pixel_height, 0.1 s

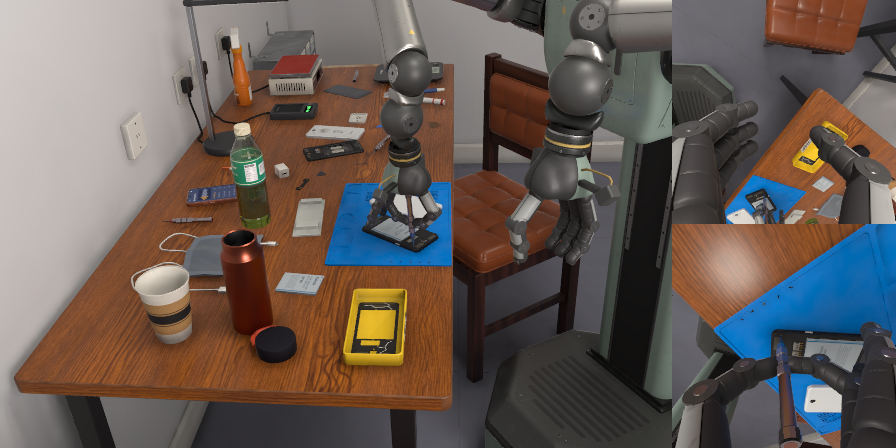R 90 710 1221, 5 100 8, -81 0 58, 5, tips 0 -13 129, 23 81 144, 0 10 131, -23 81 144. L 245 554 862, -16 98 -8, -90 -18 -40, 52, tips 0 36 145, 23 -34 146, 0 -34 146, -23 -34 146. Base. Camera 770, -4 49 87, 100 8 0

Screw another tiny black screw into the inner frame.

R411225058500560500495t500522483i500501500m500467469r500501500 L541248216500500500499t500500500i500500500m500500500r500500500 B500500500
